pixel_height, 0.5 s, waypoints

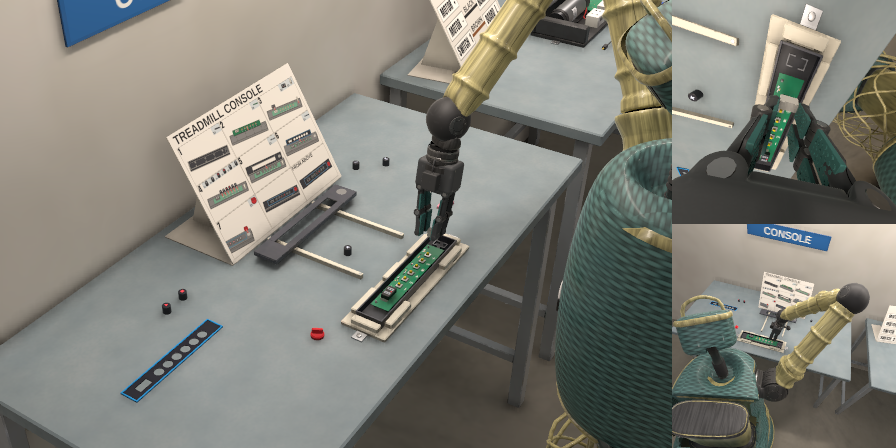R 194 1074 1535, -11 98 -19, 84 -1 -54, 23. Base. Camera 1171, 0 57 82, 100 0 0

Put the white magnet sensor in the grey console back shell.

R436228077501501500477 B500500500
